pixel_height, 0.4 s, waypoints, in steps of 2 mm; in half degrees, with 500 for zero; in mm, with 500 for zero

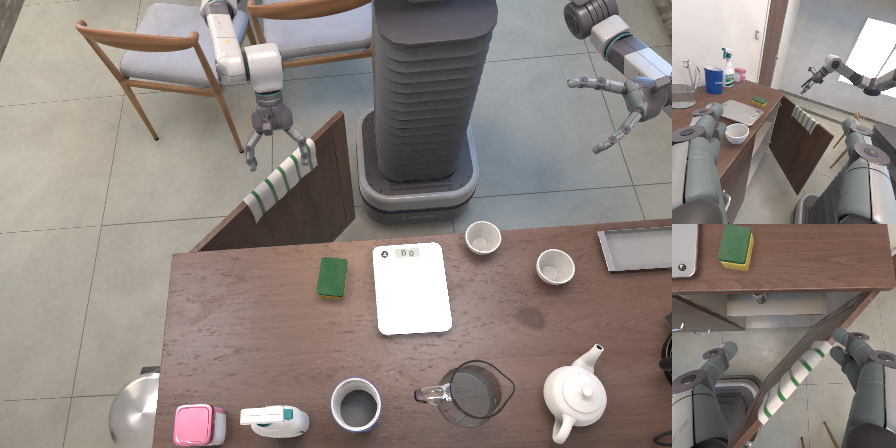R -222 994 628, -1 87 -49, -100 -5 -6, 105, tips 0 -62 146, 12 60 146, -12 60 146. L 451 874 632, -97 8 -24, -25 -20 95, 126, tips 0 75 145, 12 -74 147, -12 -74 147. Camera 1971, -8 91 42, 100 8 0

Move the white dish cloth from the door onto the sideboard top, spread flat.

R275177454495541528479t500511500i500491500m500491500 L588113549500500500500
